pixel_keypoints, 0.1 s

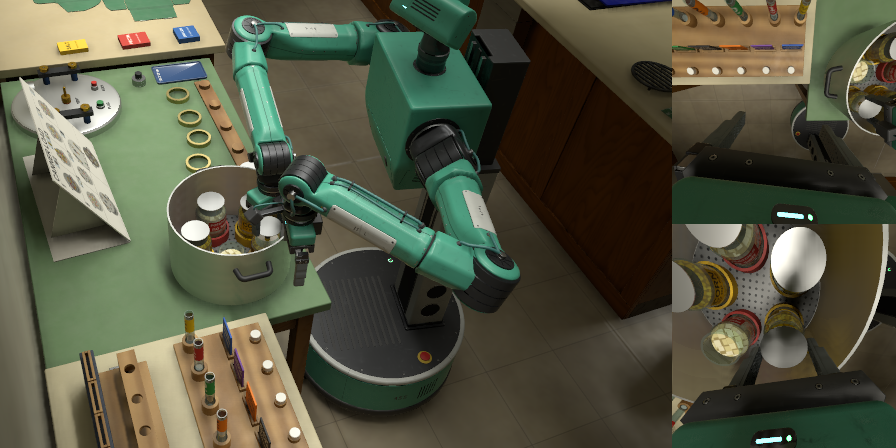R -163 0 1692, -12 69 71, 73 -42 54, 67. L -84 67 1393, -12 69 71, -21 -72 66, 110. Base. Camera 1392, 12 -69 -71

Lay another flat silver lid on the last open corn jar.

R435446501419510502445488500 L462485500 B500500500
